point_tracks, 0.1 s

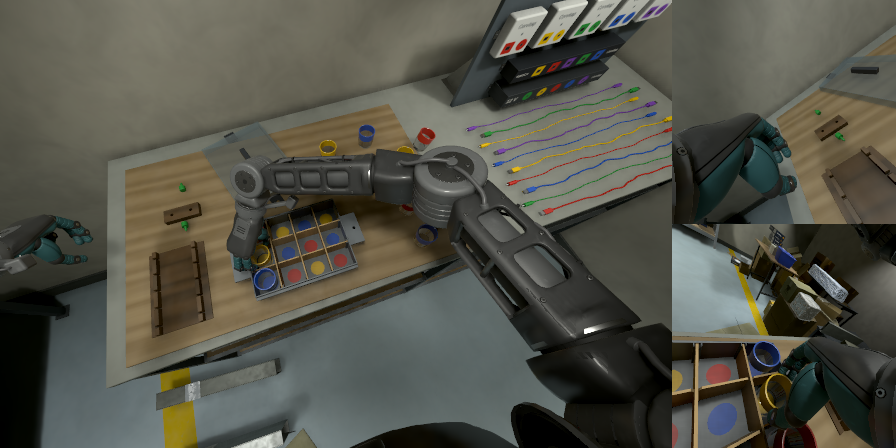R -197 75 642, -2 41 91, -44 82 -37, 51, tips 15 13 125, 24 79 126, 6 79 126, -10 41 57. L -525 50 521, 0 41 91, 33 86 -38, 27, tips 15 -26 124, 23 -68 125, 6 -68 125, -10 -40 66. Base. Camera 697, 0 -40 -91
0: (242.2, 235.6, 0.533)
1: (265.0, 240.7, 0.656)
2: (249.4, 264.9, 0.629)
3: (0.015, 0.013, 0.125)
4: (0.024, 0.079, 0.126)
5: (0.006, 0.079, 0.126)
6: (-0.010, 0.041, 0.057)
10: (11.7, 224.0, 0.411)
11: (79.1, 258.0, 0.512)
12: (80.5, 237.3, 0.530)
13: (0.015, -0.026, 0.124)
14: (0.023, -0.068, 0.125)
15: (0.006, -0.068, 0.125)
16: (-0.010, -0.040, 0.066)
base: (0.000, 0.000, 0.000)

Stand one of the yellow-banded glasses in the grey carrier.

0: (242.3, 235.6, 0.533)
1: (265.8, 239.6, 0.657)
2: (248.6, 266.2, 0.628)
3: (0.015, 0.010, 0.125)
4: (0.024, 0.084, 0.126)
5: (0.006, 0.084, 0.126)
6: (-0.010, 0.040, 0.063)
10: (11.7, 224.0, 0.411)
11: (79.2, 258.1, 0.512)
12: (80.5, 237.3, 0.530)
13: (0.015, -0.025, 0.124)
